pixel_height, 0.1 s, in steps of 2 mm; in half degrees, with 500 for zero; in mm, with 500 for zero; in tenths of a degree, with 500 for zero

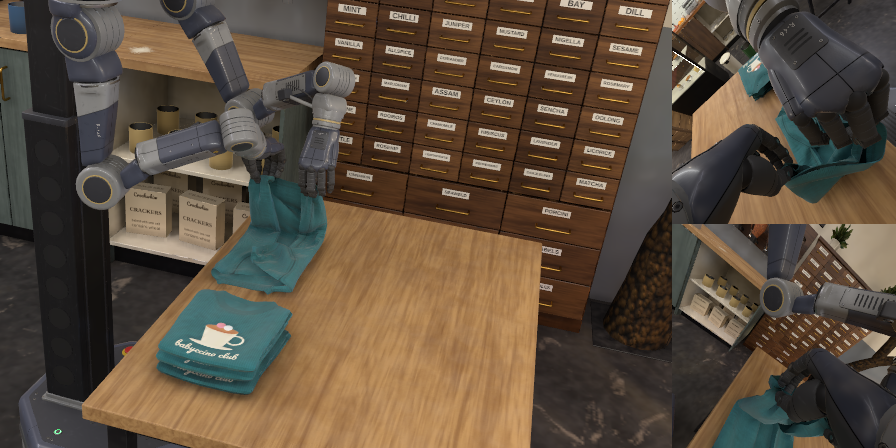R -108 682 1580, 8 96 28, 24 -29 92, 0, tips 15 44 122, 21 59 126, 4 58 125, -13 52 122, -28 54 109. L 9 686 1555, 7 96 26, 25 -26 93, 0, tips 16 -45 122, 22 -59 125, 4 -56 124, -13 -52 122, -28 -54 109. Base. Camera 1642, 4 44 90, 100 -9 0

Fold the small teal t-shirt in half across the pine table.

R253183477504500500500t502514494i500487496m501495498r500500500l500500500 L307193475503500499500t502485493i499512495m500504498r500500500l500500500 B500500500
